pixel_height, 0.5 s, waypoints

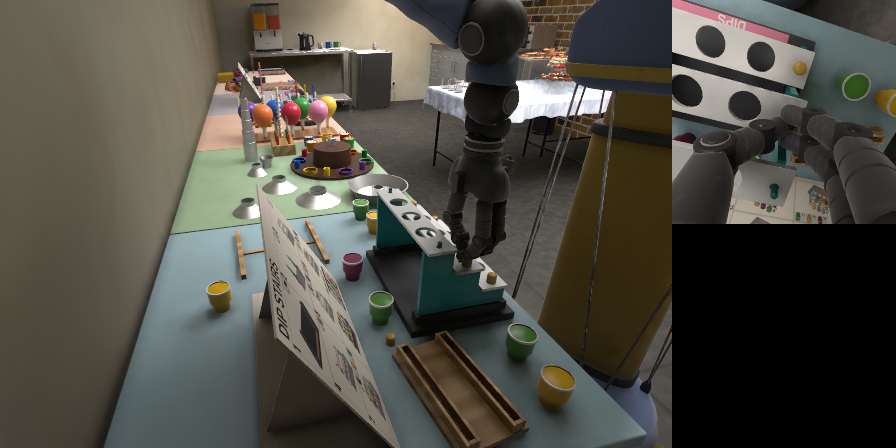R 230 375 593, 0 100 -1, 43 -1 -90, 0, tips 0 -7 176, 15 5 177, -15 6 177. Base. Camera 543, -1 47 88, 100 3 0

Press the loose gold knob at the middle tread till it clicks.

R464256148500500500500t500503498i500497499m500498499 B500500500
